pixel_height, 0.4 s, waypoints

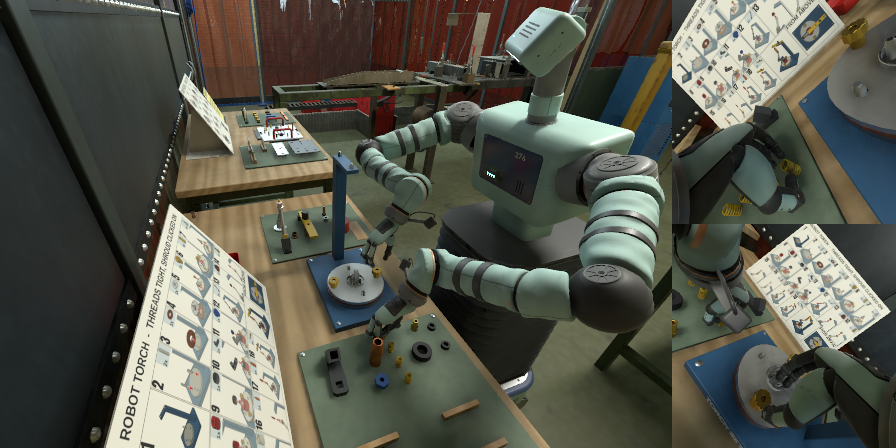R 120 529 639, 1 100 0, -88 1 -48, 34, tips 12 16 104, 20 62 105, 5 62 105. L 120 609 466, 0 100 0, 87 0 50, 13, tips 14 -21 90, 14 -57 91, 5 -37 62. Base. Camera 624, 1 55 84, 100 -1 0

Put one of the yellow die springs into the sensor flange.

R377259095500500500501t500499500i500500500m500500500 L383334014500500500491t500495500i501508500m500501500 B500500500
